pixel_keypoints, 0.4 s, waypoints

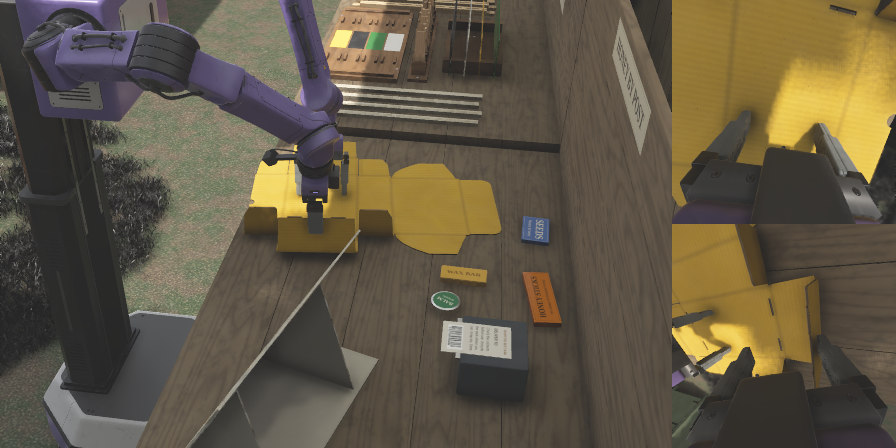R -38 -30 1668, 1 63 78, -3 78 -63, 90. L -32 -80 1877, -1 94 33, -100 -1 1, 91. Base. Camera 1011, 0 -83 -56

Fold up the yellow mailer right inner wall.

R482383539484419533482471537 L486377504460454504511454504 B500500500
